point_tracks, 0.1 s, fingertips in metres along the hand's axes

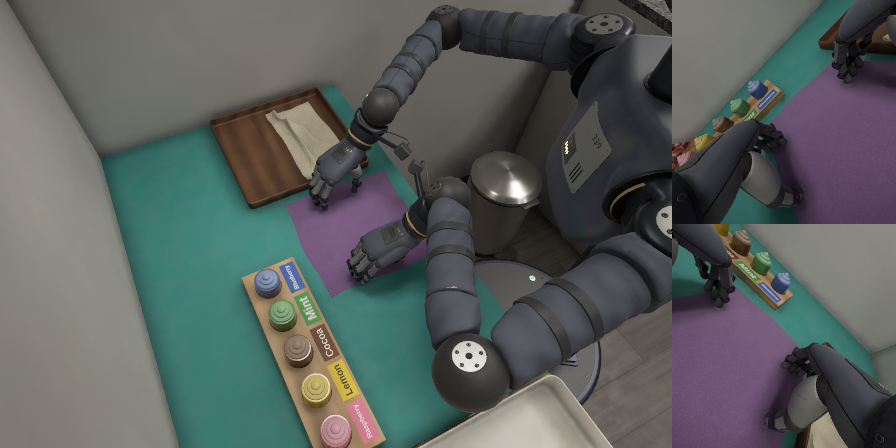R 7 -61 1047, -1 58 82, -83 45 -33, 69, tips 15 5 124, 21 88 125, 4 89 125, -13 87 122, -28 89 109. L 83 77 950, -2 58 82, 97 -19 16, 68, tips 15 -5 124, 21 -87 125, 4 -89 125, -13 -88 122, -27 -89 109. Base. Camera 837, 0 -57 -82
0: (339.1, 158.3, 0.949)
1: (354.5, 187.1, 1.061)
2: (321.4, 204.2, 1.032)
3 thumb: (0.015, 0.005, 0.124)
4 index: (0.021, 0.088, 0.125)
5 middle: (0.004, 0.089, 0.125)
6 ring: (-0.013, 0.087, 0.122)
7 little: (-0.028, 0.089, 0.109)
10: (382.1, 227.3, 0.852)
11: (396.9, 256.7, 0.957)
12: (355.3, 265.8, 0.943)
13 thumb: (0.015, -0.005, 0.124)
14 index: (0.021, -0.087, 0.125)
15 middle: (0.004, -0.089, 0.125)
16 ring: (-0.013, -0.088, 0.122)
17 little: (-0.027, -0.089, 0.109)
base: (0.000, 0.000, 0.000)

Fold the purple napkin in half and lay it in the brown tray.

0: (338.8, 159.4, 0.951)
1: (350.1, 190.1, 1.060)
2: (325.8, 202.8, 1.039)
3 thumb: (0.015, 0.017, 0.124)
4 index: (0.021, 0.078, 0.125)
5 middle: (0.004, 0.077, 0.125)
6 ring: (-0.013, 0.079, 0.122)
7 little: (-0.028, 0.081, 0.109)
10: (381.6, 228.3, 0.855)
11: (391.7, 258.5, 0.958)
12: (360.0, 265.4, 0.948)
13 thumb: (0.015, -0.013, 0.124)
14 index: (0.021, -0.080, 0.125)
15 middle: (0.004, -0.083, 0.125)
16 ring: (-0.013, -0.080, 0.122)
17 little: (-0.027, -0.081, 0.109)
